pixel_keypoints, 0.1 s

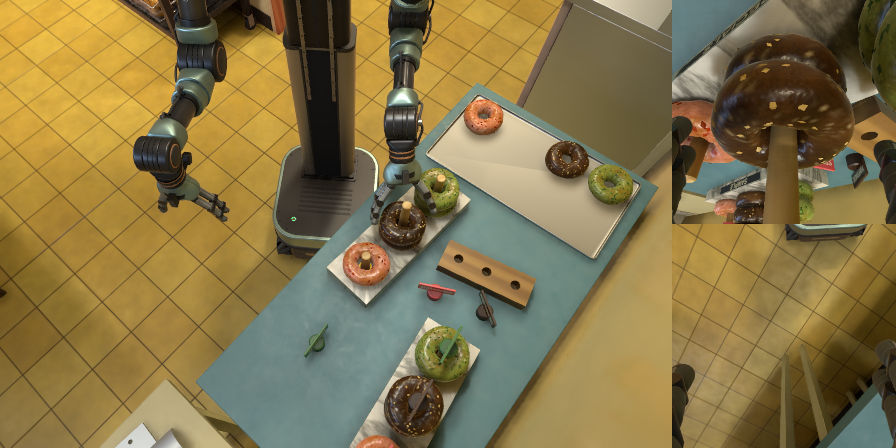R -338 -32 1145, 3 43 90, 99 8 -7, 126, tips 0 -75 146, 12 74 147, -12 74 147. L 167 -27 1193, 10 84 54, 99 -13 3, 126, tips 0 75 145, 12 -74 147, -12 -73 147. Base. Camera 1190, -3 -44 -90

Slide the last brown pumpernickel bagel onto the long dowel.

R341440500 L570392468601453471542468469t500500500i500500500m500500500 B500500500
